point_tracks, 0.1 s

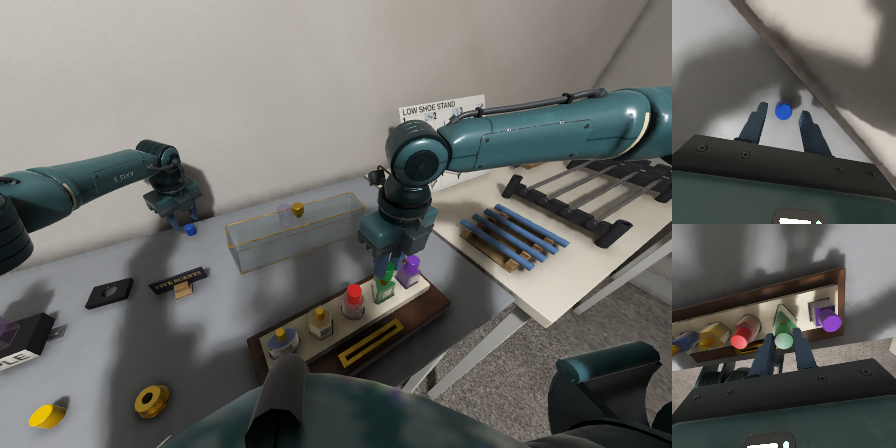R 92 75 398, 0 76 65, 86 -33 38, 25. L -428 -10 635, -22 64 73, 48 -58 66, 45. Base. Camera 460, 0 -75 -66
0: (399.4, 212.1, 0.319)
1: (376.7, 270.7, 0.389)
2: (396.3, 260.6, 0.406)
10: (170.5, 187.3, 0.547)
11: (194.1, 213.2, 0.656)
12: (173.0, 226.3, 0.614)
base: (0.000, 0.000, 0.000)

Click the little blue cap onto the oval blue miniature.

0: (397.7, 218.6, 0.325)
1: (381.3, 272.2, 0.400)
2: (389.9, 267.7, 0.408)
10: (173.4, 192.0, 0.557)
11: (195.4, 217.2, 0.664)
12: (176.4, 229.3, 0.625)
